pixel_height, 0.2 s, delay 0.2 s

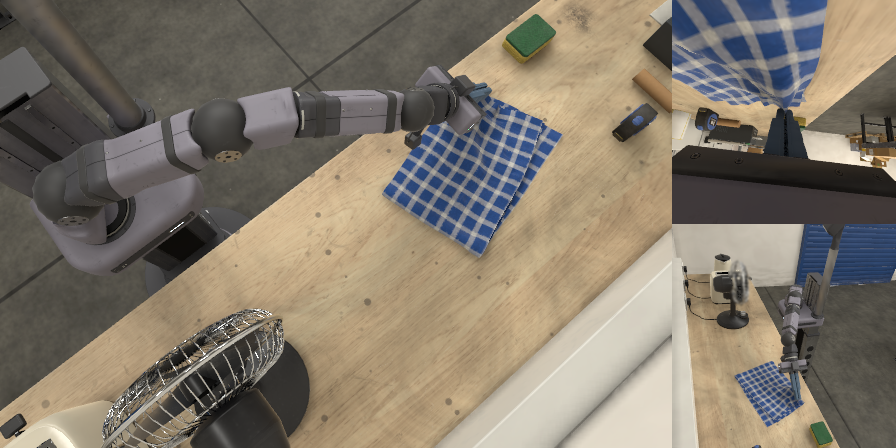R 296 881 513, 63 61 48, -60 0 80, 2. Camera 926, 0 97 26, 100 0 0

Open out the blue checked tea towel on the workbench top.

R486090079500499500498
